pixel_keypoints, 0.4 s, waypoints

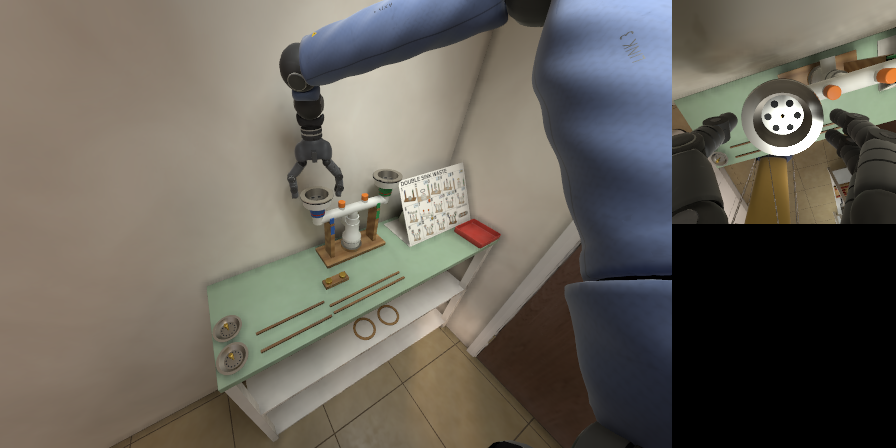R -64 -111 753, 3 78 63, 99 -11 9, 121, tips 0 -74 176, 15 70 178, -15 70 178. Base. Head -8 38. Camera 717, 0 -78 -62

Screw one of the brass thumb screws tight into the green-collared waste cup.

R477393491460448492500443492t500510500i500492500m500492500 B500500500 E501500
